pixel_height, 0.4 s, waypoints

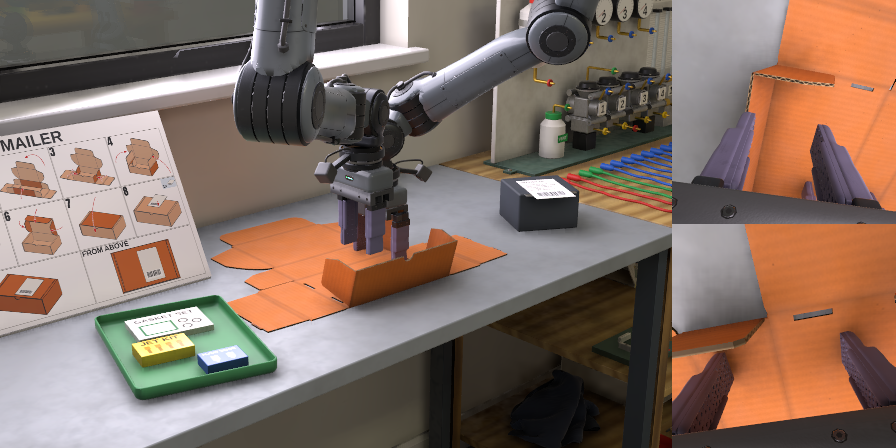R 69 644 1727, 0 100 0, 61 0 -79, 94. L 33 558 1544, -1 100 1, -64 -1 76, 50. Base. Camera 659, 0 32 95, 100 1 0

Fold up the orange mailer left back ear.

R381256005500501501501 L333236101505461502495 B501500500
